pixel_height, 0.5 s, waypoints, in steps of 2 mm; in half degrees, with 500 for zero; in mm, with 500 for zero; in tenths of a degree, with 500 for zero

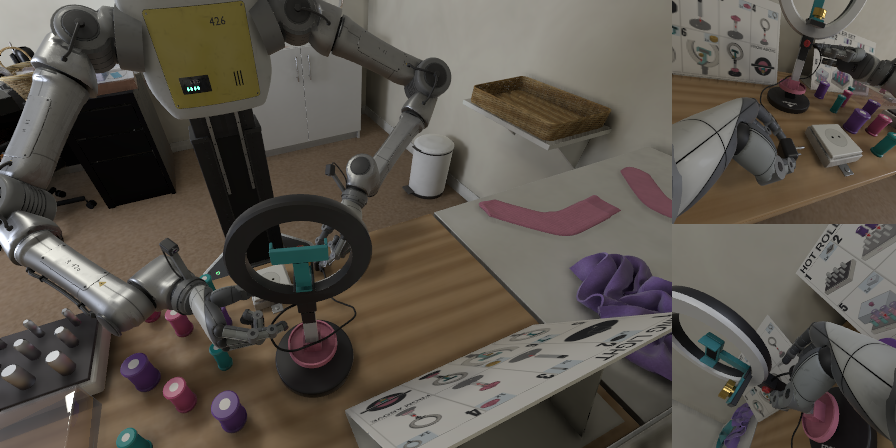R -107 446 305, 99 0 17, 17 0 -99, 30, tips 13 19 134, 16 83 135, 7 47 80, -11 43 71. L -58 583 550, -69 67 -27, -37 0 93, 16, tips 16 -31 132, 16 -80 134, 7 -47 73, -11 -43 65. Base. Camera 1405, -2 66 75, 100 3 0

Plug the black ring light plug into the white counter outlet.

R276307479500500500501t499500500i500500500m500500500r500500499 L309242435509500477485t504459480i510558469m500499496r500498496 B500500500
